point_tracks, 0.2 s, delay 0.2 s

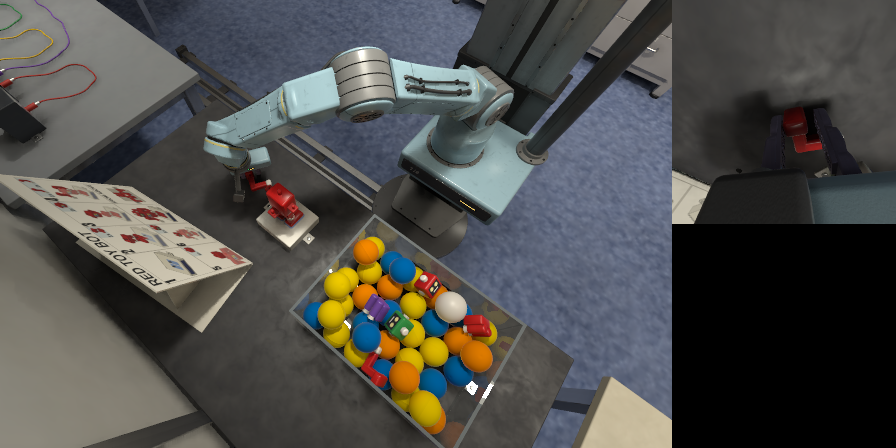R -251 -138 875, -7 22 97, 95 -29 14, 30. Base. Camera 763, 1 -41 -91
0: (233.4, 154.1, 0.758)
1: (234.6, 175.4, 0.871)
2: (252.7, 170.5, 0.878)
base: (0.000, 0.000, 0.000)

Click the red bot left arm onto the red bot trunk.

0: (226.6, 142.1, 0.735)
1: (230.4, 170.3, 0.845)
2: (249.0, 165.2, 0.852)
